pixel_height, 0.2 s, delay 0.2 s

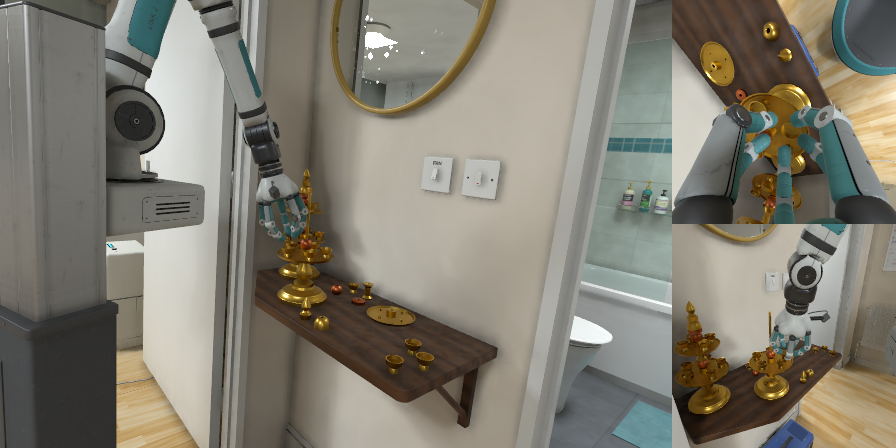R -106 193 988, 31 95 6, -65 17 74, 36, tips 0 -26 146, 25 -8 146, 15 21 147, -15 21 146, -25 -8 147. Base. Camera 384, 1 16 99, 100 -9 0

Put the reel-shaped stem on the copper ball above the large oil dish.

R303237187511507506501t500500500i500500500m500501500r500500500l500500500 B500500500
